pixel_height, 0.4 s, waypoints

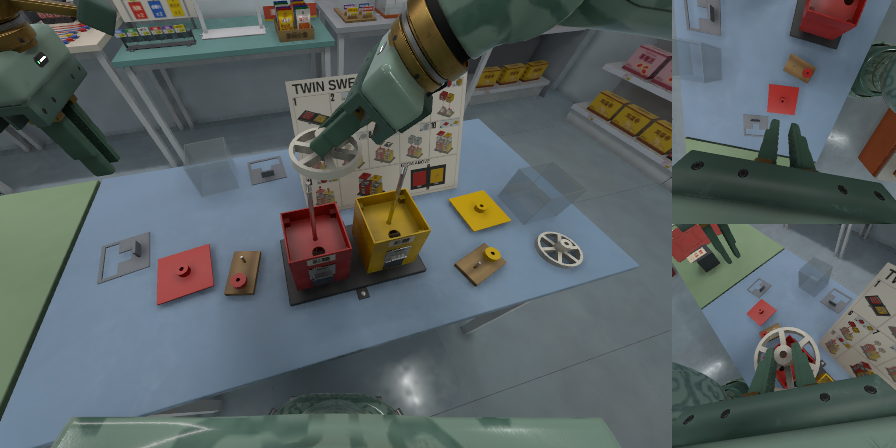R -12 176 257, -64 75 18, 26 0 97, 22. L -290 198 243, 0 100 -1, 27 -1 -96, 14. Base. Head 0 54. Camera 499, 0 81 59, 100 0 0

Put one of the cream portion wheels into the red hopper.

R307162289500500501479 L102158301500500500500 B500500500
